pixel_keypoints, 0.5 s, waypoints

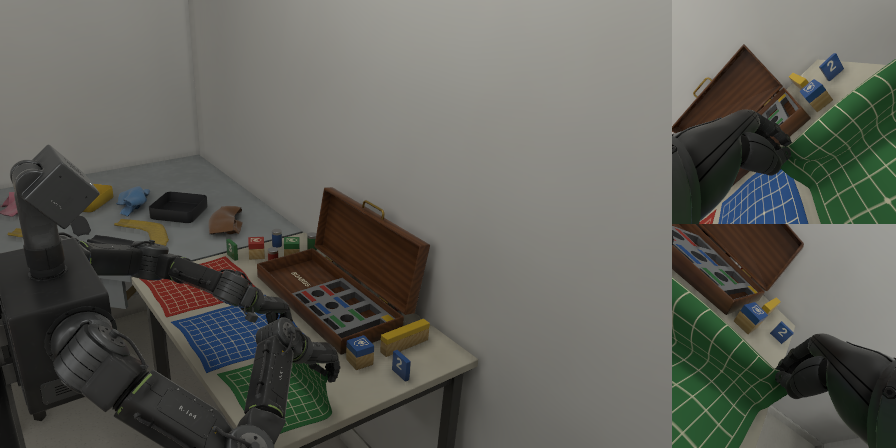R -28 349 1477, 13 86 50, 83 -37 42, 0, tips 15 43 100, 19 51 106, 5 47 105, -10 41 102, -23 43 92. L -141 273 1635, 13 85 50, -83 37 -42, 0, tips 13 -45 99, 20 -50 105, 3 -45 104, -10 -42 102, -23 -43 92. Base. Camera 1048, 2 -91 -42

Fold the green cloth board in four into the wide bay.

R480663500t504527480i498474487m499487493r500500500l500500500 Lt505474481i496524488m501510495l500500500 B500500500
